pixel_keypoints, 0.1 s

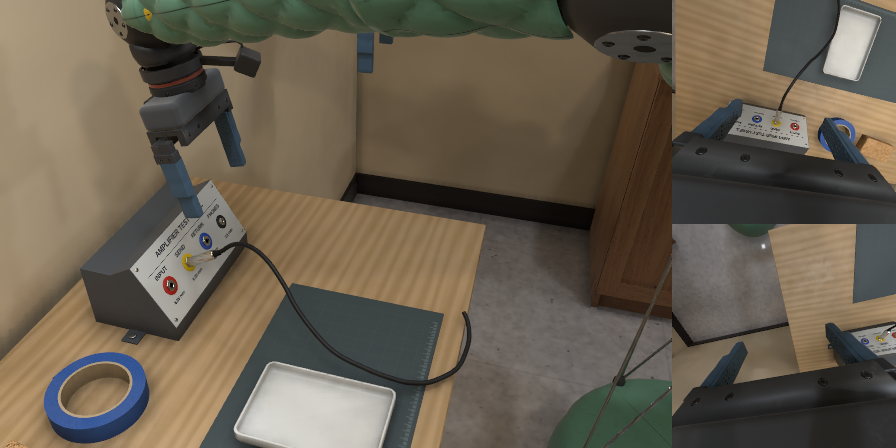R 59 -254 924, 1 82 58, -30 56 -78, 110. L -146 -52 768, 23 83 51, -30 56 -78, 110. Camera 601, -1 -82 -58

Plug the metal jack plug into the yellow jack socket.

done
